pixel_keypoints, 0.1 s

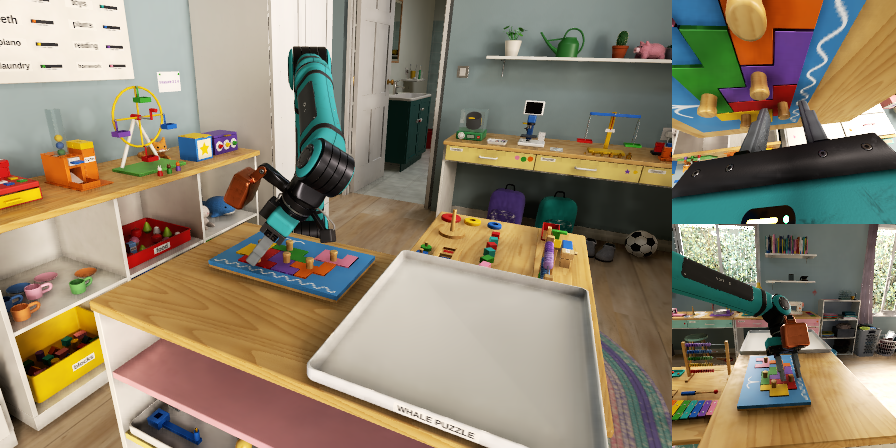R -154 58 833, -60 70 38, -18 35 -92, 40. Base. Camera 400, 2 -93 -37

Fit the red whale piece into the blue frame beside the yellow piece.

R457470495 B500500500
